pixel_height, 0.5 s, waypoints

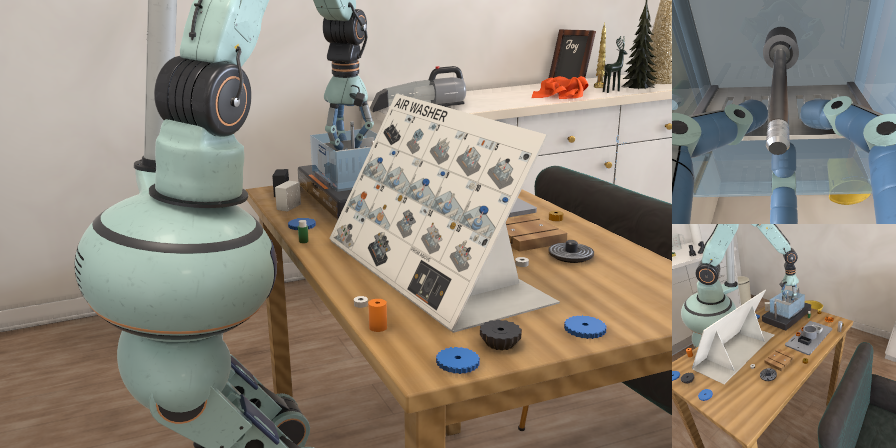R 7 373 1595, -3 100 6, -98 -4 21, 27, tips 0 -21 146, 18 11 146, -19 11 147. Base. Camera 496, -1 34 94, 100 4 0

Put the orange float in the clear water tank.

R344101214500502500501t500500500i500500500m500500500 B500500500
